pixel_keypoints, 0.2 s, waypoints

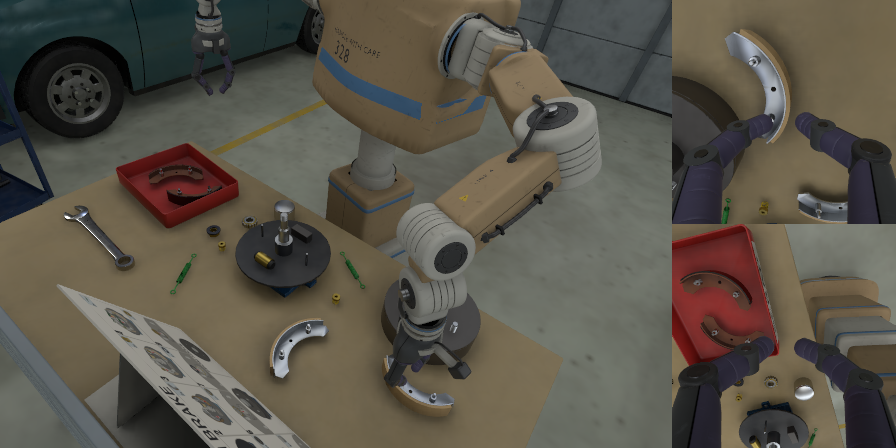R -310 -349 1112, -8 75 65, 85 -29 44, 16, tips 0 -16 146, 0 16 146. L 122 247 717, 0 71 71, -75 47 -47, 18, tips 0 18 146, 0 -17 146. Base. Camera 744, 8 -75 -65

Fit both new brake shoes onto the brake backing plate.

R375226500372299499388296502t500500499i500500500 L579675525561742520577718523t500500500i500500500 B500500500
